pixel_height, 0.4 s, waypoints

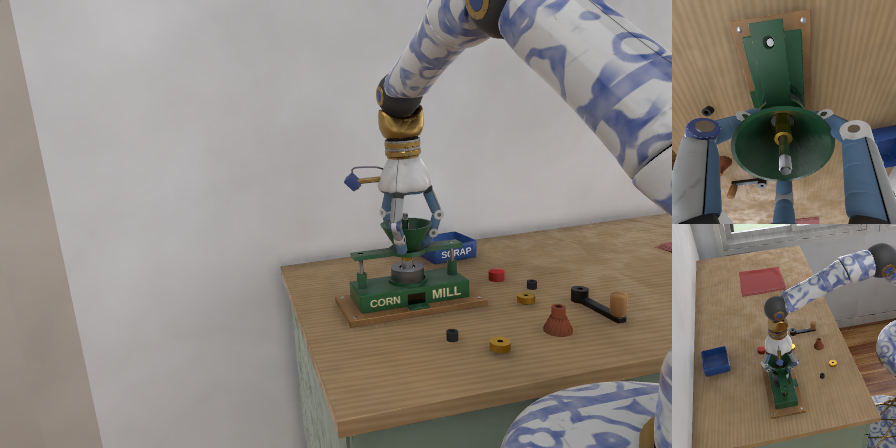R 109 249 873, 2 100 4, 42 -5 91, 47, tips 0 -35 146, 26 17 146, -24 14 146. Base. Camera 369, -2 23 97, 100 8 0

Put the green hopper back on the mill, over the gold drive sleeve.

R407243113500500500485t500504499i491495497m511496496 B500500500
